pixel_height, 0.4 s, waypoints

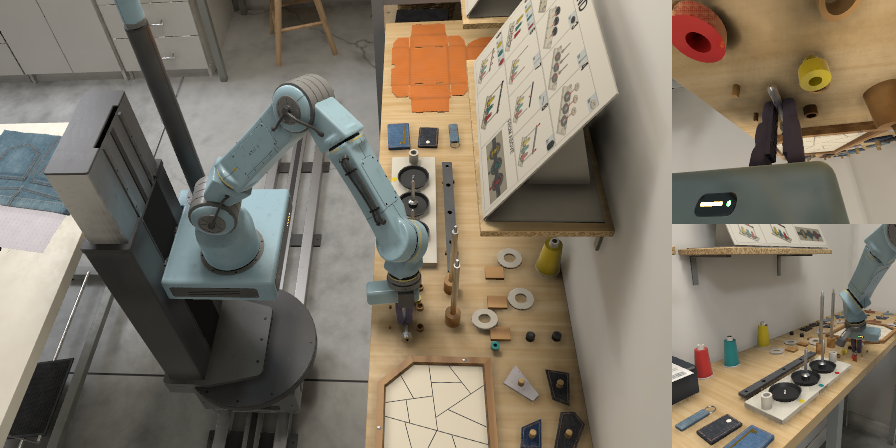R 34 1155 694, 1 95 -31, 100 0 3, 7. Base. Camera 1169, -8 77 64, 100 10 0

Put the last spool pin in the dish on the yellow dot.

R406315016500500500493 B500500500
